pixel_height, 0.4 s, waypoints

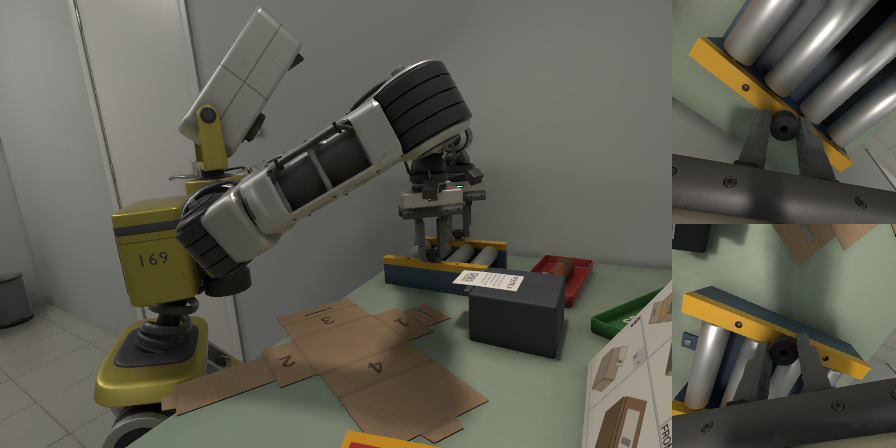R 165 224 694, 0 100 0, -100 0 -3, 26. L 256 224 825, 0 100 0, -99 0 11, 26. Base. Camera 301, -2 21 98, 100 9 0

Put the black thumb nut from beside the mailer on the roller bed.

R431251078500440500515 L457231077500441500515 B500500500
